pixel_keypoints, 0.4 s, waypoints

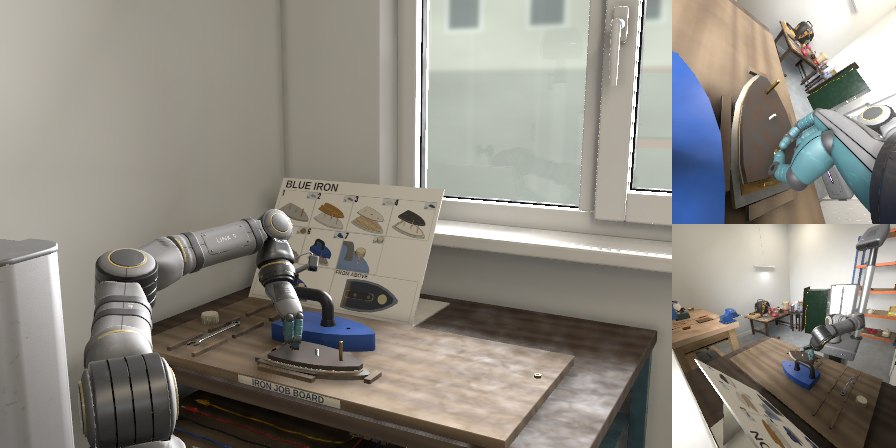R -76 215 1271, 1 98 19, 26 18 -95, 1, tips 15 28 90, 16 46 92, 5 37 53. Base. Camera 498, -1 -98 -19

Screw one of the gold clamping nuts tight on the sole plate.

R455585500454681502458689498t500496500i499504499 B500500500
